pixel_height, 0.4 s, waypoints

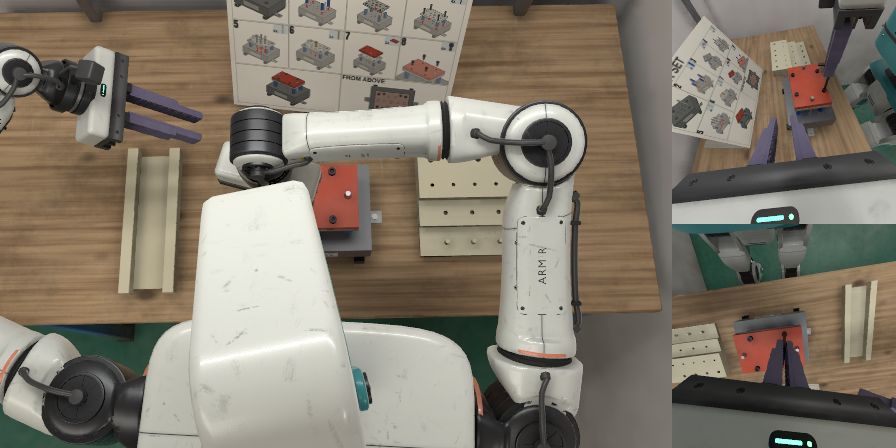R -83 877 254, 0 100 0, -96 0 26, 5. L -219 858 374, 71 71 1, 2 0 -100, 24. Base. Camera 1104, 1 97 25, 100 -1 0

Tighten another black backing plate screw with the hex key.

R279206227500588500495 L191126246500500500500 B500500500
